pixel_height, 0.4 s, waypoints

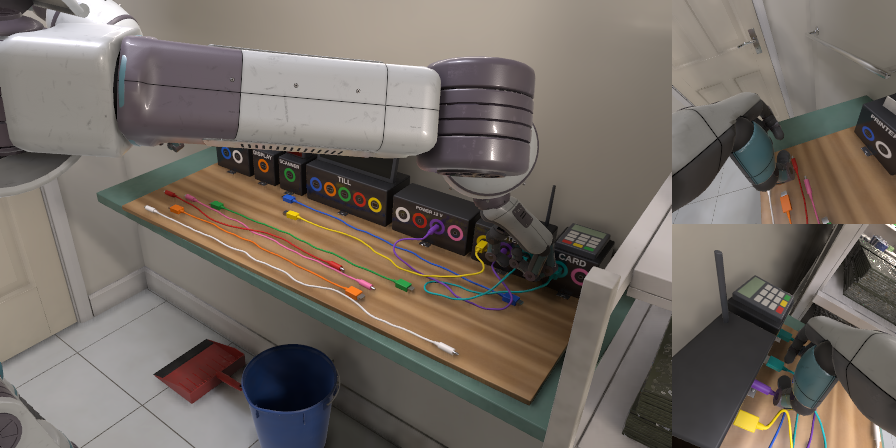R 341 678 968, -3 98 19, 80 14 -59, 14, tips 23 34 133, 26 81 135, 9 55 86. L -406 581 1346, 15 96 24, 83 2 -56, 11, tips 24 -36 133, 26 -81 135, 8 -54 93. Base. Camera 730, 0 51 86, 100 0 0

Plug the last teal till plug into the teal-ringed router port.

R513271053501500502496t501503500i500499500m500499507 L165147149500500500499t500499499i500500500m500500500 B500500500
